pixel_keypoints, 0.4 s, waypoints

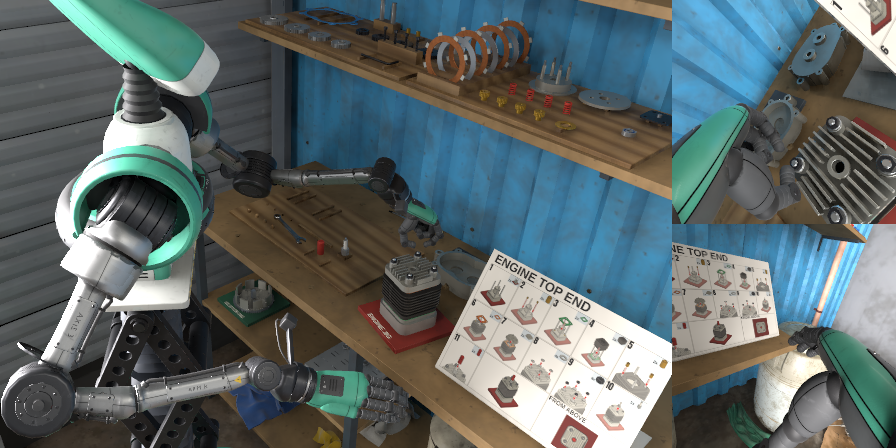R 58 317 1160, 43 53 73, 90 -16 -41, 96, tips 15 -21 118, 21 115 119, 4 116 120, -12 116 116, -28 111 97. L 199 57 1551, -5 85 53, -98 6 -18, 8, tips 18 -30 107, 18 -63 108, 7 -44 74, -10 -40 66, -21 -39 59. Base. Camera 1038, 5 -85 -52

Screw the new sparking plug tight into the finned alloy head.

R503726500503764499560759501t500500500i500500500m500500499r500500500l500502499 L587470500567535497596532503t499528518i501468518m498474543r500500500l501501499 B500500500
